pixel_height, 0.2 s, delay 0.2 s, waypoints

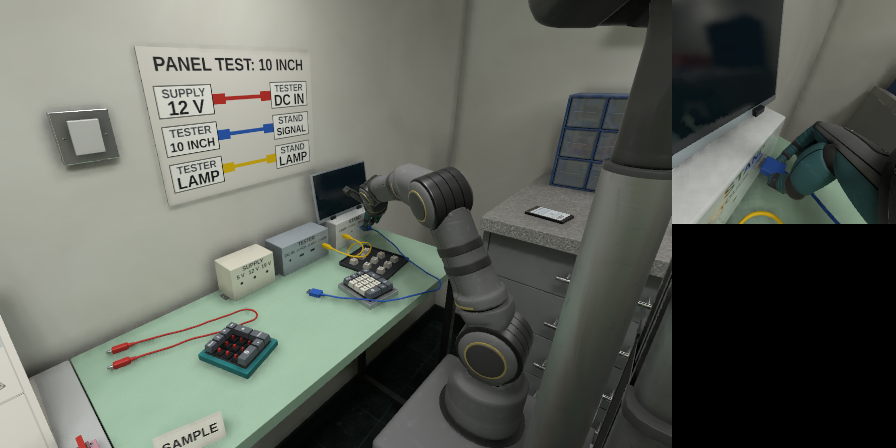R 90 433 1003, -34 89 30, 65 -1 76, 6, tips 11 25 104, 13 51 105, 6 37 53. Base. Camera 481, -1 39 92, 100 2 0

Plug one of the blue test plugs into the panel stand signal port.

R363225046500499501494t507528488i506471486m500500500 B500501500
